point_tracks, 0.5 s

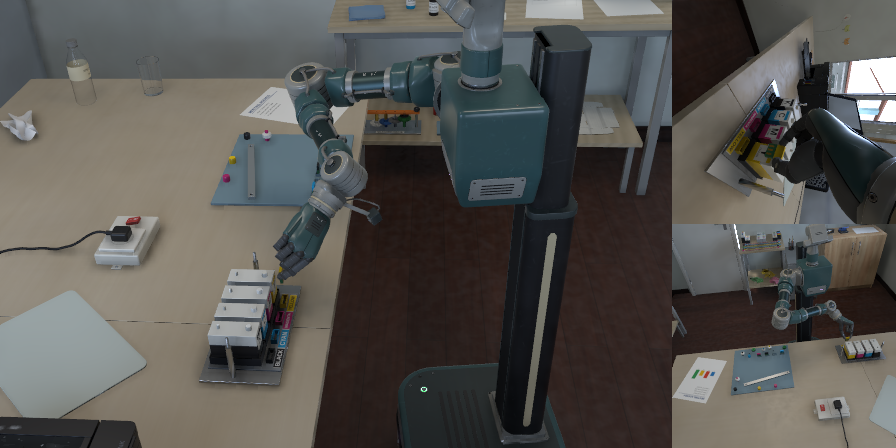R -104 88 1488, -62 60 50, -10 57 -81, 10, tips 15 29 124, 16 63 125, 6 45 63, -10 42 56, -22 41 51. Base. Camera 1768, -5 -82 -57
0: (319.6, 231.5, 1.428)
1: (283.7, 263.1, 1.500)
2: (281.3, 272.5, 1.476)
3: (0.015, 0.029, 0.124)
4: (0.016, 0.063, 0.125)
5: (0.006, 0.045, 0.063)
6: (-0.010, 0.042, 0.056)
7: (-0.022, 0.041, 0.051)
base: (0.000, 0.000, 0.000)

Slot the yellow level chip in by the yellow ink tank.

0: (321.5, 249.3, 1.452)
1: (285.6, 281.3, 1.520)
2: (284.1, 287.6, 1.504)
3: (0.016, 0.039, 0.121)
4: (0.017, 0.053, 0.122)
5: (0.006, 0.044, 0.064)
6: (-0.011, 0.043, 0.056)
7: (-0.021, 0.041, 0.051)
